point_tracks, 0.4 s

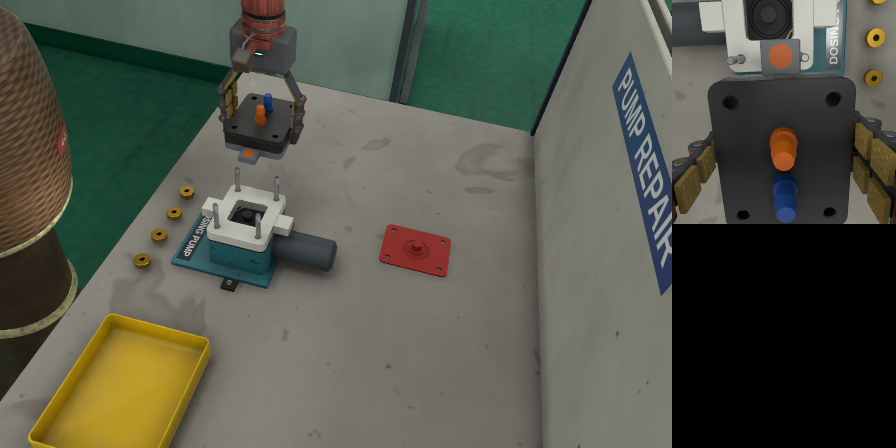R -125 -163 934, -10 71 70, -97 -23 9, 99. Camera 737, 10 -70 -71
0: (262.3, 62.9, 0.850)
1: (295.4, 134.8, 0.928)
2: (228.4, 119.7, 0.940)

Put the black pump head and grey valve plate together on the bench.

0: (273.0, 61.3, 0.937)
1: (299.0, 126.0, 1.017)
2: (244.6, 113.9, 1.027)
